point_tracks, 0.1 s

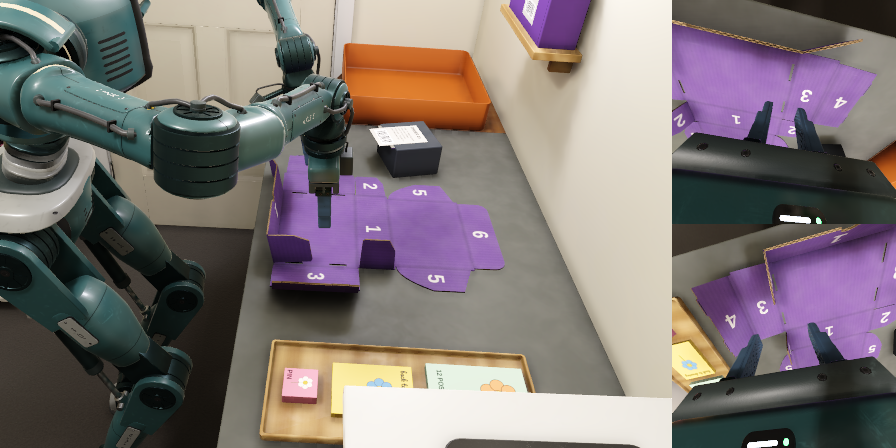R -19 -30 1016, 0 74 68, 1 -68 74, 64. L -51 -142 1216, 11 81 58, 3 -59 81, 32. Base. Camera 738, 7 -79 -61
0: (323.4, 147.0, 0.935)
1: (323.5, 222.1, 0.985)
2: (324.6, 189.4, 1.047)
10: (301.3, 98.1, 1.146)
11: (310.5, 146.8, 1.237)
12: (308.9, 159.5, 1.195)
base: (0.000, 0.000, 0.000)

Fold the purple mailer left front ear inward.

0: (323.1, 146.8, 0.990)
1: (326.0, 221.7, 1.032)
2: (327.2, 185.2, 1.108)
10: (276.9, 89.8, 1.152)
11: (288.1, 142.5, 1.230)
12: (287.3, 147.4, 1.213)
